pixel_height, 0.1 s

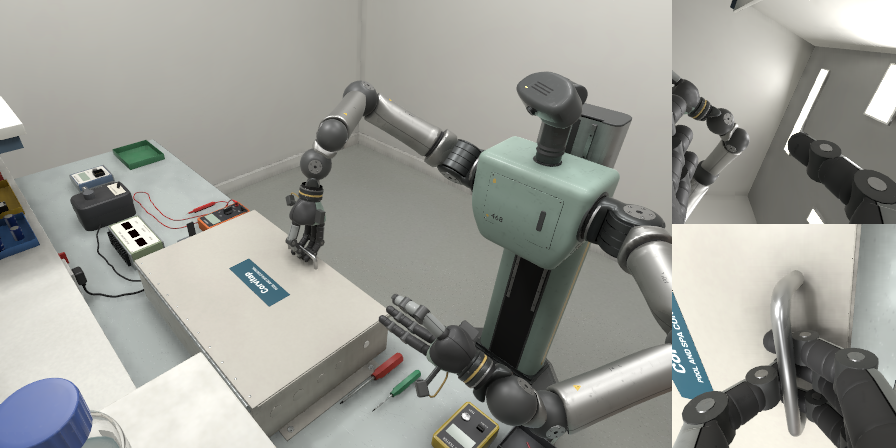R -94 724 909, -18 94 -29, 73 33 60, 0, tips 0 0 142, 23 -4 142, 0 10 148, -23 2 143. L 108 568 570, -74 -38 55, 3 -84 -54, 68, tips 0 12 144, 23 -75 146, 0 -74 147, -23 -73 147. Camera 874, 0 57 82, 100 1 0

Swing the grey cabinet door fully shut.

R301252149500500500500t500500500i500500499m500501500r500501500 L399303306500500500499t500500500i500500500m500500501r500500500
